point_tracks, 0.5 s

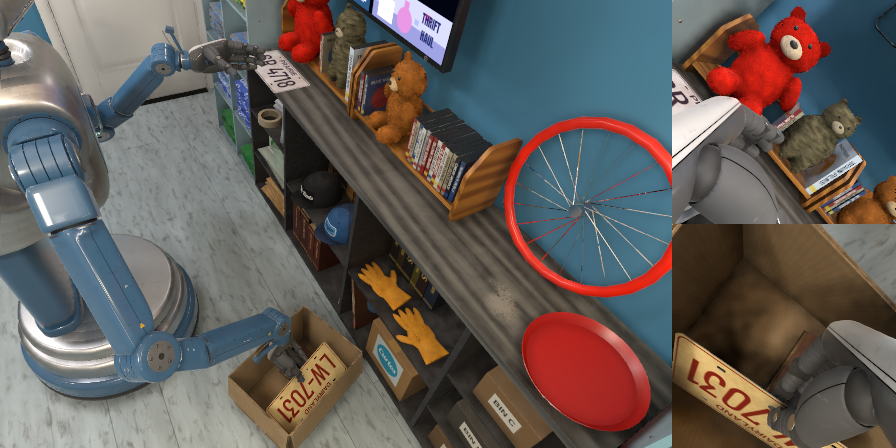R -131 533 1534, 58 78 23, -52 13 84, 0, tips 22 57 176, 30 73 178, 6 74 177, -18 71 172, -39 76 154. L -296 -539 1466, 89 40 -21, -44 64 -63, 136, tips 21 15 175, 30 -148 177, 6 -149 178, -18 -150 173, -40 -147 146. Camera 1676, 8 -67 -74
0: (276.6, 351.3, 1.506)
1: (298.8, 376.4, 1.525)
2: (296.2, 375.5, 1.542)
3: (0.022, 0.057, 0.176)
4: (0.030, 0.073, 0.178)
5: (0.006, 0.074, 0.177)
6: (-0.018, 0.071, 0.172)
7: (-0.039, 0.076, 0.154)
10: (216.1, 50.0, 1.492)
11: (232.4, 71.2, 1.417)
12: (259.0, 52.1, 1.516)
13: (0.021, 0.015, 0.175)
14: (0.030, -0.148, 0.177)
15: (0.006, -0.149, 0.178)
16: (-0.018, -0.150, 0.173)
17: (-0.040, -0.147, 0.146)

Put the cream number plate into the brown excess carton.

0: (276.3, 359.8, 1.552)
1: (298.0, 383.8, 1.573)
2: (295.5, 382.8, 1.590)
3: (0.023, 0.081, 0.167)
4: (0.028, 0.056, 0.171)
5: (0.006, 0.072, 0.177)
6: (-0.017, 0.068, 0.171)
10: (216.2, 50.1, 1.492)
11: (232.5, 71.3, 1.417)
12: (259.0, 52.1, 1.516)
